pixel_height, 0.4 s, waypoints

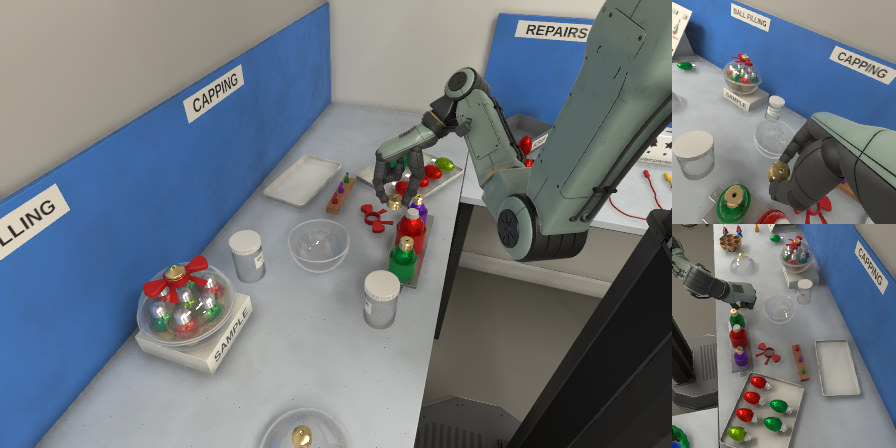R 124 527 720, -5 96 -26, -99 -1 15, 16, tips 19 30 148, 20 78 150, 8 54 76, -13 51 67. Base. Camera 713, -1 64 77, 100 1 0

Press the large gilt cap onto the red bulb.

R415189174501528499485t502516496i502486496m500500500r500500500 B500500500
